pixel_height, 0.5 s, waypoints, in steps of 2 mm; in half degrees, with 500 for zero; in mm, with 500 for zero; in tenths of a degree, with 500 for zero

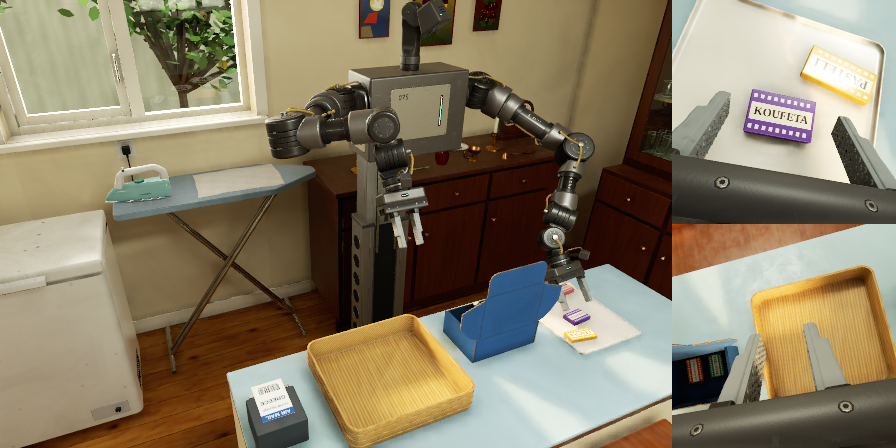R 169 564 983, 20 83 -52, -93 0 -37, 34. L 735 916 1206, 30 75 -59, -90 0 -45, 89. Base. Camera 1795, -1 47 89, 100 1 0

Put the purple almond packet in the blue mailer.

R410240615500500500500 L576313422500500500500 B500500500
